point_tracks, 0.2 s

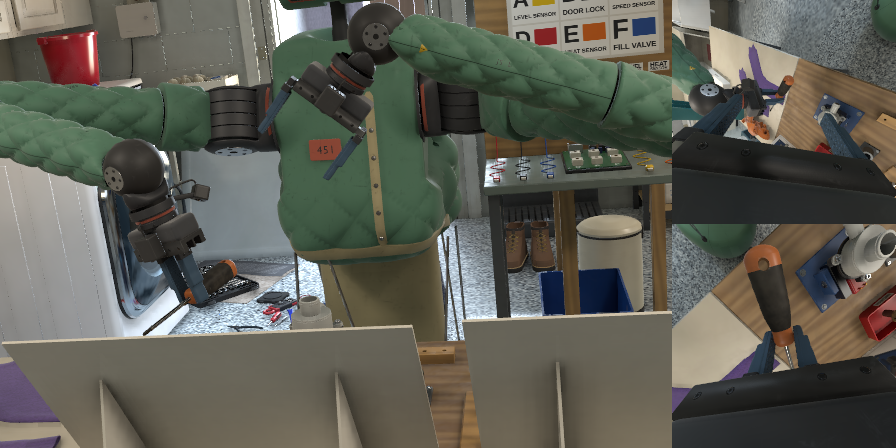R -217 107 1363, 37 90 22, 75 -15 -65, 26. L -57 -114 1363, -57 77 31, 81 58 5, 110. Camera 584, -12 -96 -27
0: (158.1, 222.3, 1.337)
1: (181.4, 295.5, 1.378)
2: (201.1, 292.5, 1.348)
10: (342.2, 82.7, 1.326)
11: (332.0, 172.5, 1.366)
12: (261.9, 122.2, 1.360)

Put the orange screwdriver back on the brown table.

0: (159.5, 239.9, 1.321)
1: (172.9, 316.0, 1.356)
2: (190.8, 314.1, 1.345)
10: (342.5, 82.5, 1.325)
11: (332.3, 172.4, 1.365)
12: (262.2, 122.1, 1.359)
